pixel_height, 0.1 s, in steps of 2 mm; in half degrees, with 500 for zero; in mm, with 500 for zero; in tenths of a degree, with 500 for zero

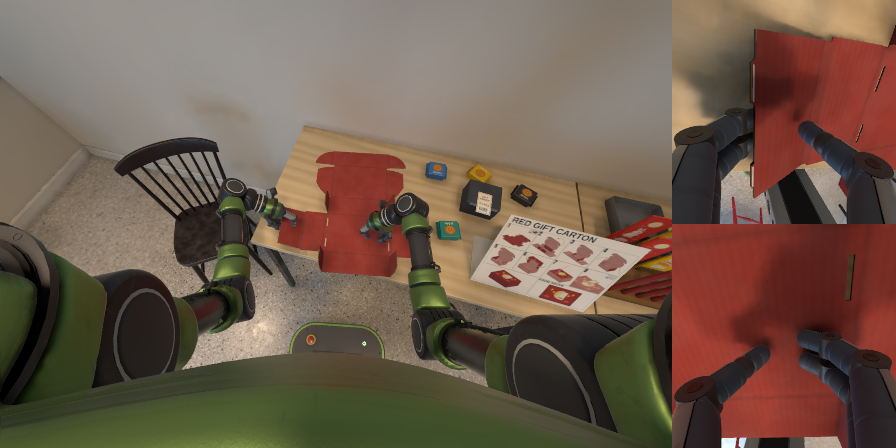R 141 879 387, -4 100 0, 100 4 -8, 24, tips 0 -21 145, 12 20 147, -12 20 147. L -176 860 425, 33 94 -3, 94 -33 -7, 25, tips 0 22 146, 12 -21 146, -12 -21 146. Base. Camera 1700, 0 90 45, 100 0 0

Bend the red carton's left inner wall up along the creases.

R373236407500500501503t500500500i500503502m500502501 L292221432500500506499t500500500i500500500m500500500 B500500500
